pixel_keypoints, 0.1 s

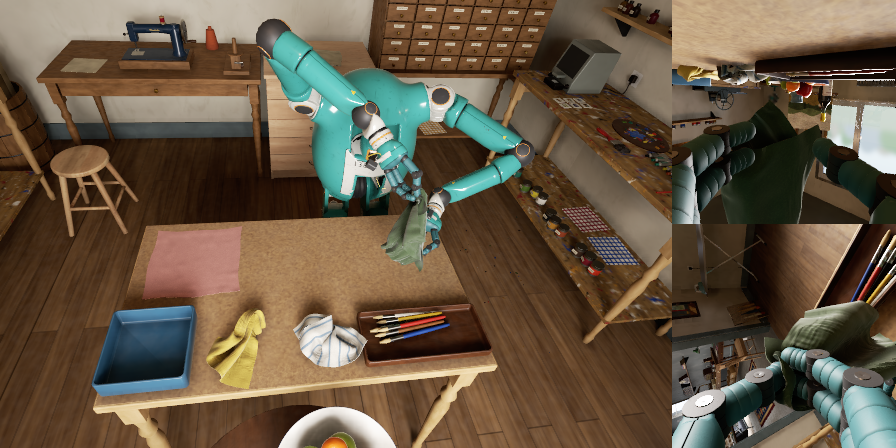R 200 -77 993, 53 85 -3, -44 31 84, 0, tips 0 -3 143, 12 6 145, -12 7 146. L 249 72 1237, -47 70 -54, 88 37 -29, 45, tips 0 31 146, 12 -30 147, -12 -31 147. Base. Camera 1000, 7 -72 -69

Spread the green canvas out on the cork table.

R550397491581451498577456497t500514492i500487494m500487493 L591493500588539501568527501t500501500i500500500m500500500 B500500500
